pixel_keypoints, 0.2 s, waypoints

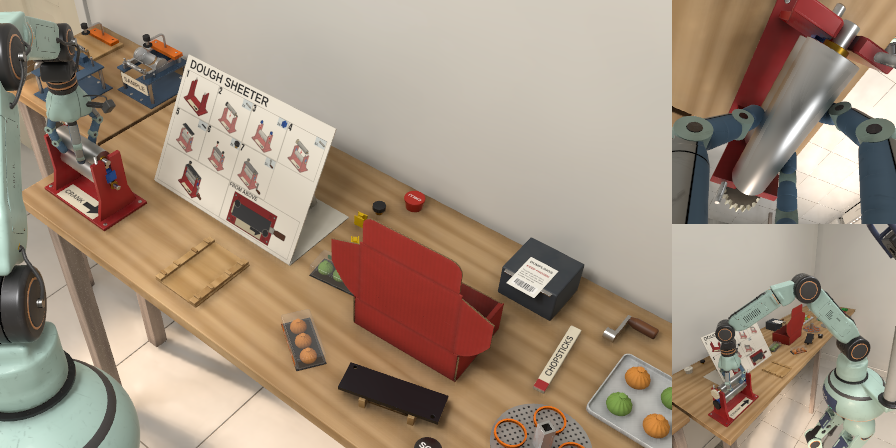R -546 -165 1761, 1 73 68, -66 52 -55, 51, tips 0 -28 146, 30 21 149, -29 22 149. Base. Camera 2076, 0 -73 -69

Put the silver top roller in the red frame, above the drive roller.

R232312499255374497234392502t500514495i497491499m501492499 B501500500
